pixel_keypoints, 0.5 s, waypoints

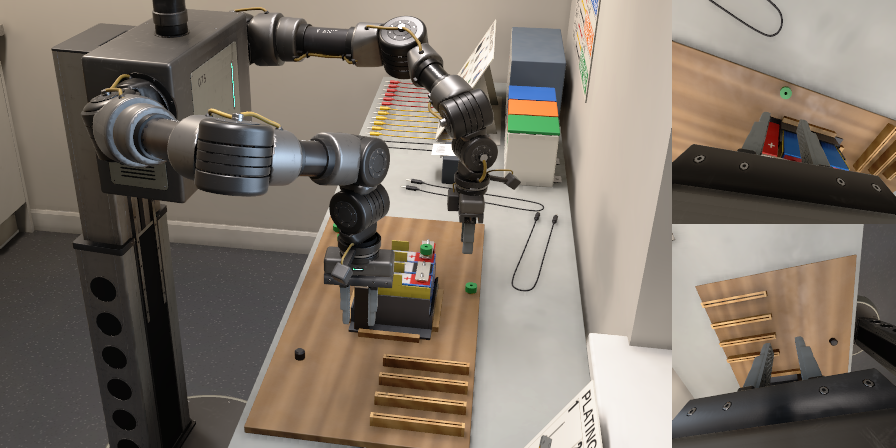R 39 155 1437, 1 88 47, -99 -5 11, 31. L 269 37 1758, 0 88 47, -8 47 -88, 38. Base. Camera 1009, -1 -88 -48

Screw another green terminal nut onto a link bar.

R522544500 L639494521641580521628559519 B500500500
